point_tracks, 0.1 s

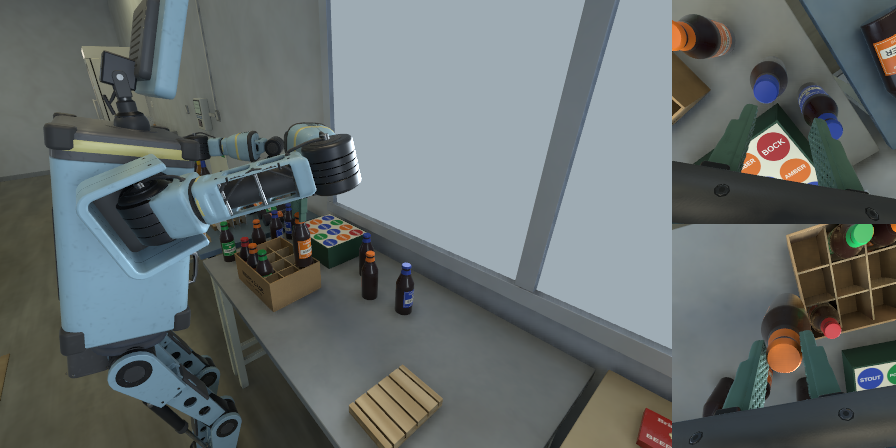R -109 -24 933, -4 93 36, -61 -31 73, 29. L -256 -123 1350, -6 89 44, 21 -42 88, 47. Base. Camera 1444, -3 -91 -42
0: (297.9, 174.9, 0.889)
1: (302.4, 217.4, 0.915)
2: (293.8, 212.6, 0.950)
10: (274.4, 166.8, 1.296)
11: (278.1, 191.5, 1.379)
12: (272.2, 196.9, 1.320)
base: (0.000, 0.000, 0.000)

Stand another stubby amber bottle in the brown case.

0: (285.9, 170.7, 0.910)
1: (288.2, 211.0, 0.947)
2: (284.9, 209.1, 0.962)
10: (274.3, 166.9, 1.297)
11: (278.1, 191.6, 1.379)
12: (272.1, 196.9, 1.320)
